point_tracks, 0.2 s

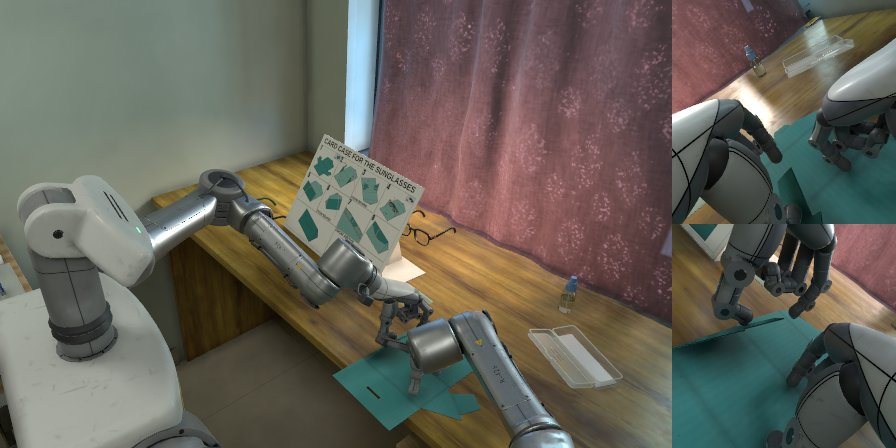R 169 313 1069, -13 81 57, 47 -46 76, 30, tips 14 19 122, 16 82 123, 7 47 80, -11 43 72. L 150 235 1117, 15 91 40, -93 27 -27, 28, tips 15 -21 123, 17 -83 125, 7 -47 80, -11 -43 71. Base. Camera 1565, 2 -86 -51
0: (431.8, 335.6, 1.000)
1: (413.5, 384.3, 1.050)
2: (422.0, 367.7, 1.088)
3: (0.014, 0.019, 0.122)
4: (0.016, 0.082, 0.123)
5: (0.007, 0.047, 0.080)
6: (-0.011, 0.043, 0.072)
10: (399.7, 284.6, 1.070)
11: (395.2, 336.5, 1.111)
12: (415.2, 329.2, 1.124)
13: (0.015, -0.021, 0.123)
14: (0.017, -0.083, 0.125)
15: (0.007, -0.047, 0.080)
16: (-0.011, -0.043, 0.071)
base: (0.000, 0.000, 0.000)

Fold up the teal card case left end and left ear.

0: (431.3, 338.0, 1.002)
1: (412.9, 386.8, 1.051)
2: (421.8, 369.3, 1.091)
3: (0.013, 0.016, 0.124)
5: (0.006, 0.047, 0.080)
6: (-0.011, 0.043, 0.071)
10: (399.4, 296.4, 1.072)
11: (395.9, 348.6, 1.111)
12: (416.1, 340.3, 1.125)
13: (0.015, -0.019, 0.123)
14: (0.017, -0.084, 0.125)
15: (0.007, -0.047, 0.081)
